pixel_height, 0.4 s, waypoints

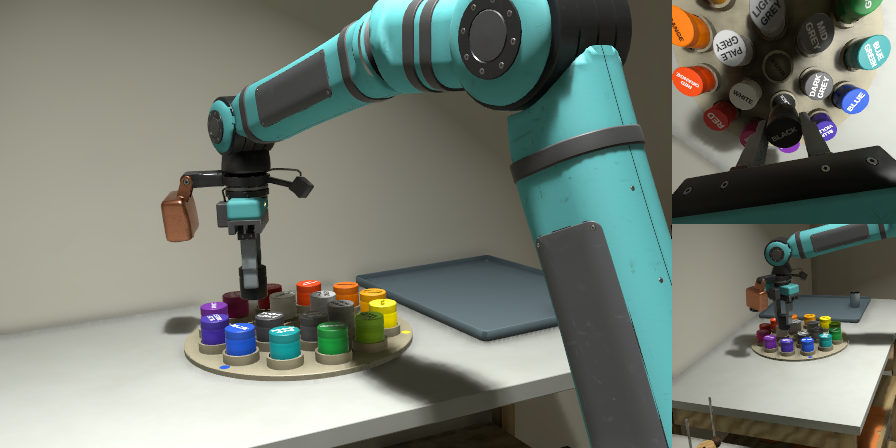R -136 263 1107, 0 100 0, -1 0 -100, 40. Camera 362, -1 17 99, 100 5 0

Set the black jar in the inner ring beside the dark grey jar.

R253287080500500500494
